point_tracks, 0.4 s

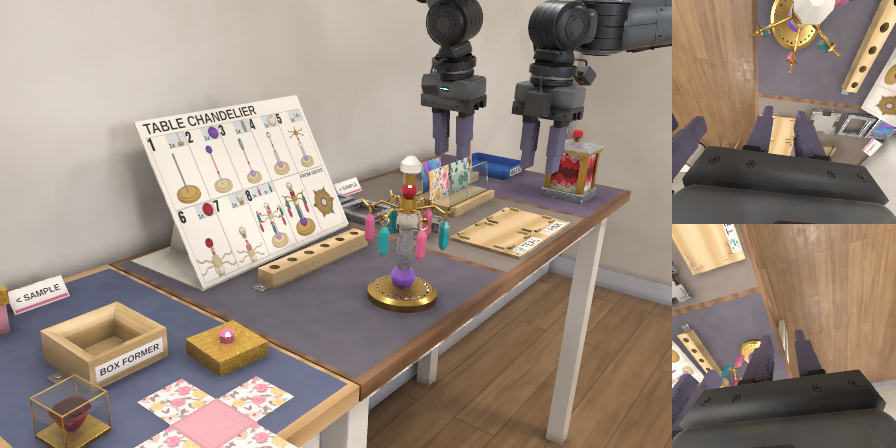R 324 -98 1026, -3 94 34, 73 25 -63, 31. L 196 -127 1083, 6 90 44, -74 -25 62, 31. Base. Camera 483, 3 -94 -34
0: (549.7, 85.0, 0.985)
1: (524.0, 158.3, 1.042)
2: (554.2, 164.5, 1.010)
10: (452.6, 76.5, 1.031)
11: (438.6, 144.9, 1.099)
12: (464.7, 150.5, 1.067)
base: (0.000, 0.000, 0.000)

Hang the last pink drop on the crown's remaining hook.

done
